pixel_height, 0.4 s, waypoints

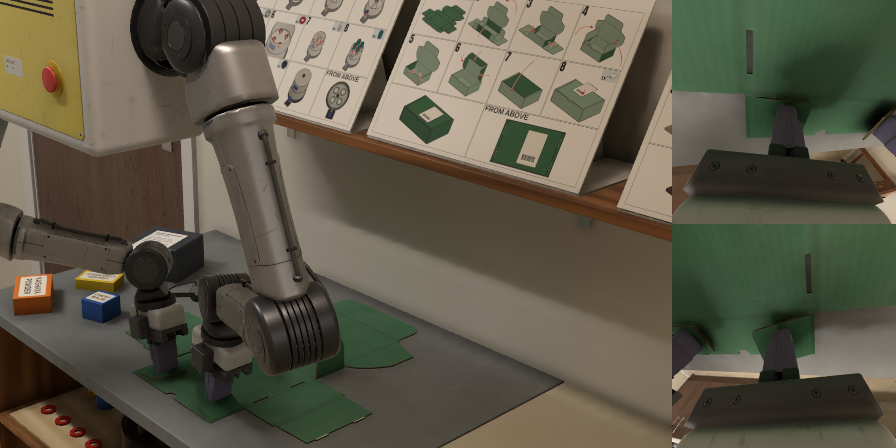R -181 823 1507, -11 99 12, 66 16 -73, 0. L -284 834 1621, 14 98 -15, 66 -21 -72, 0. Base. Camera 855, 0 34 94, 100 -1 0

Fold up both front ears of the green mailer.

R215396014503500504501 L165366014500500500500 B500500500
